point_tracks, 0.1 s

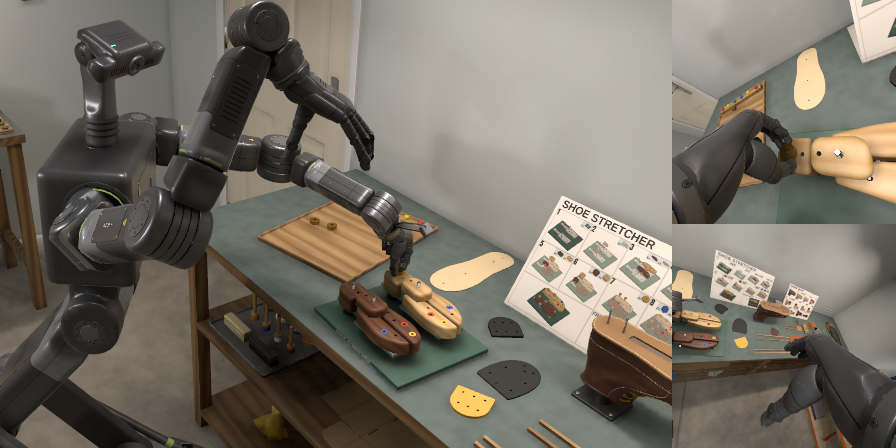R -16 -105 1133, -6 88 47, 100 3 7, 96, tips 15 -12 123, 21 106 124, 4 106 125, -13 107 122, -28 104 102. L 149 105 1767, -5 88 48, -45 41 -80, 23, tips 15 -28 125, 24 -65 126, 6 -66 126, -10 -40 66, -21 -39 60. Base. Camera 1022, 6 -88 -47
0: (328.9, 79.6, 1.077)
1: (287.1, 154.0, 1.129)
2: (362.1, 156.5, 1.137)
3: (0.015, -0.012, 0.123)
4: (0.021, 0.106, 0.124)
5: (0.004, 0.106, 0.125)
6: (-0.013, 0.107, 0.122)
7: (-0.028, 0.104, 0.102)
10: (401.8, 222.9, 1.710)
11: (393.5, 270.7, 1.750)
12: (400.4, 262.6, 1.785)
13: (0.015, -0.028, 0.125)
14: (0.024, -0.065, 0.126)
15: (0.006, -0.066, 0.126)
16: (-0.010, -0.040, 0.066)
17: (-0.021, -0.039, 0.060)
base: (0.000, 0.000, 0.000)

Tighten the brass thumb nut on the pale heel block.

0: (328.9, 79.7, 1.076)
1: (287.1, 154.0, 1.129)
2: (362.1, 156.6, 1.137)
10: (401.7, 223.0, 1.710)
11: (394.9, 269.2, 1.757)
12: (399.0, 264.4, 1.777)
13: (0.018, -0.059, 0.113)
14: (0.022, -0.049, 0.120)
15: (0.005, -0.050, 0.119)
16: (-0.010, -0.040, 0.063)
17: (-0.021, -0.039, 0.057)
